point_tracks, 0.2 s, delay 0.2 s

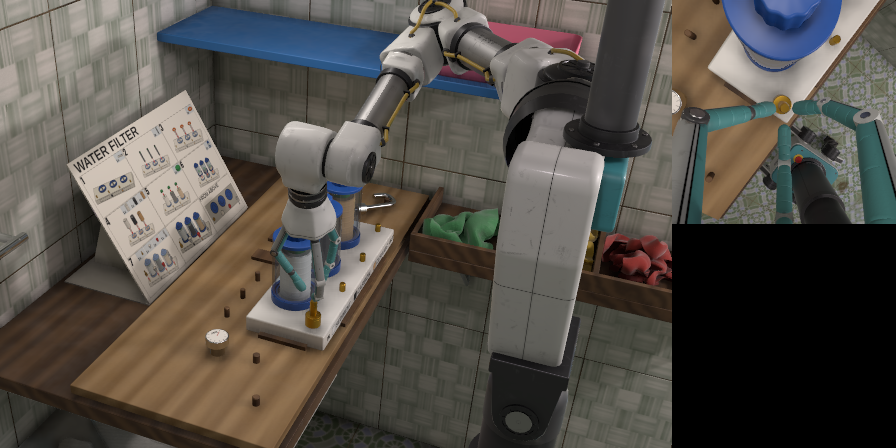R -40 107 1390, 1 73 68, 97 15 -18, 22, tips 0 -17 200, 15 9 200, -15 9 200. Base. Camera 1702, 5 -87 -50
0: (308.8, 235.1, 1.309)
1: (299.4, 284.2, 1.394)
2: (323.1, 288.2, 1.386)
3: (0.000, -0.017, 0.200)
4: (0.015, 0.009, 0.200)
5: (-0.015, 0.009, 0.200)
base: (0.000, 0.000, 0.000)

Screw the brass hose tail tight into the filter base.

0: (310.3, 243.9, 1.319)
1: (301.8, 296.5, 1.397)
2: (324.1, 289.1, 1.408)
5: (-0.014, 0.010, 0.200)
